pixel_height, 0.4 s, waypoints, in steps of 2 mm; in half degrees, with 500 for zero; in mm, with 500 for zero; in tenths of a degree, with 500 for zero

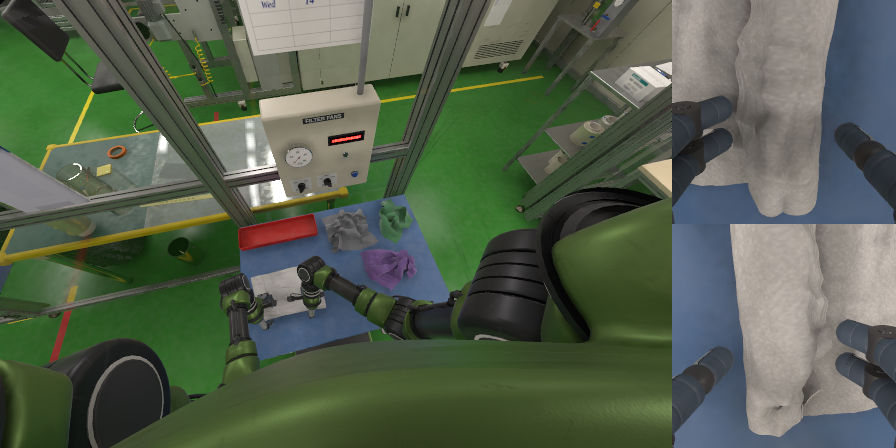R -116 973 158, -23 97 1, -23 -6 97, 65, tips 0 -41 146, 12 41 147, -12 41 147. L -263 974 122, 20 97 11, 23 6 -97, 65, tips 0 42 146, 12 -40 147, -12 -41 147. Base. Camera 1823, 0 88 47, 100 0 0

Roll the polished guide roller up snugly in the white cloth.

R306299442515500504501t500500500i500500500m500500500 L267309441516500504501t500500500i500500499m500500500 B500500500
